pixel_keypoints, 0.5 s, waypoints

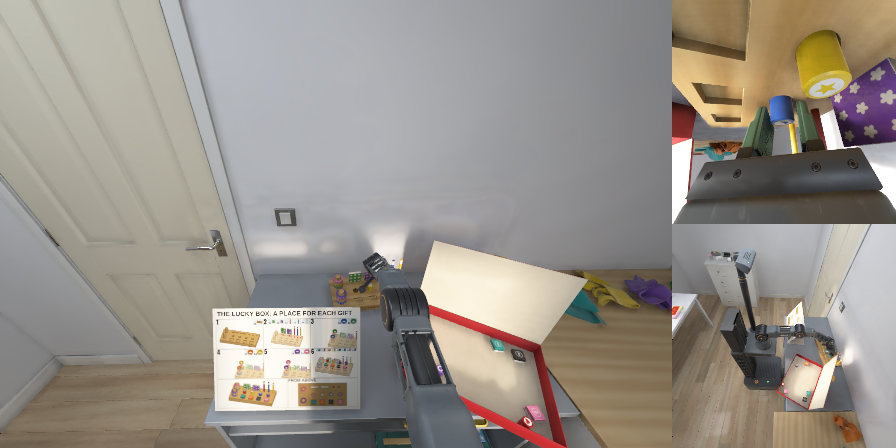R 221 261 1001, 39 56 73, -63 -42 66, 31. Base. Camera 808, 0 -85 -53

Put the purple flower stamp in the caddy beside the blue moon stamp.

R542564487 B500500500
